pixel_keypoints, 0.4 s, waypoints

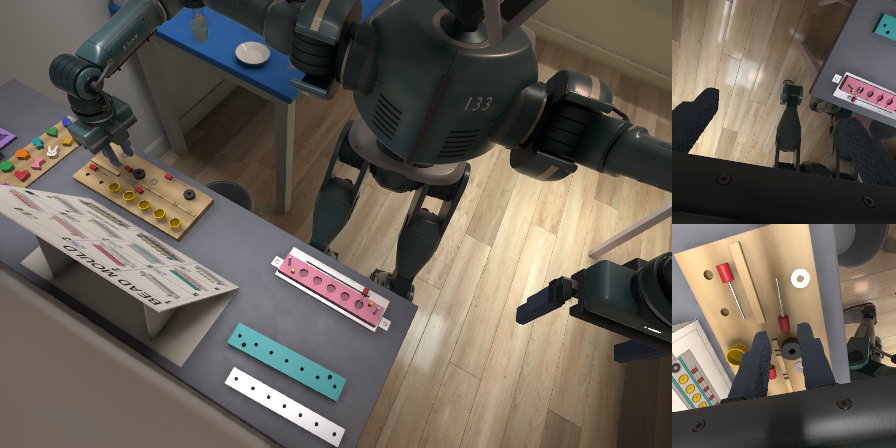R -466 -148 829, -13 48 87, 50 -72 48, 25. L 281 128 450, -12 49 86, -93 -36 7, 110. Base. Camera 773, 13 -49 -86

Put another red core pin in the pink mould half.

R276361541289426536303406535 L823613499 B500500500
